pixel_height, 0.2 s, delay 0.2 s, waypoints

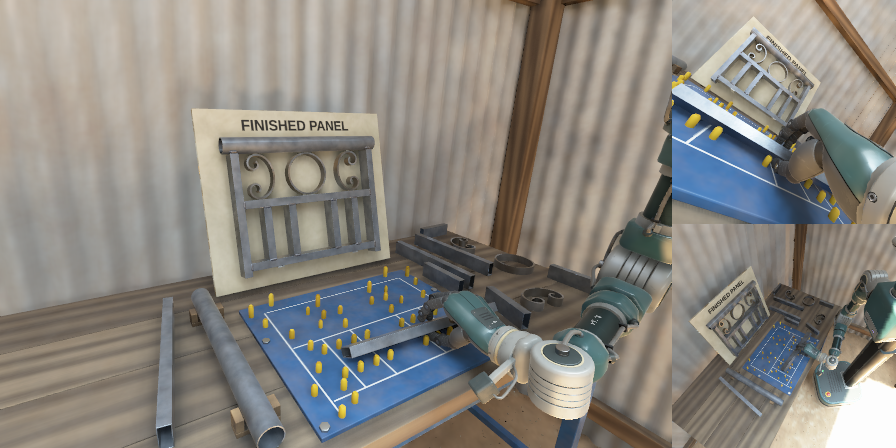R 181 362 568, -36 64 68, -30 -77 57, 19, tips 15 28 124, 24 62 126, 6 61 126, -10 40 66, -21 39 60. Base. Camera 400, 1 30 95, 100 -3 0

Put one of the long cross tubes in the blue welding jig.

R430323039500500500495t500500499i500492500m500495500r500500500l500500499 B500500500
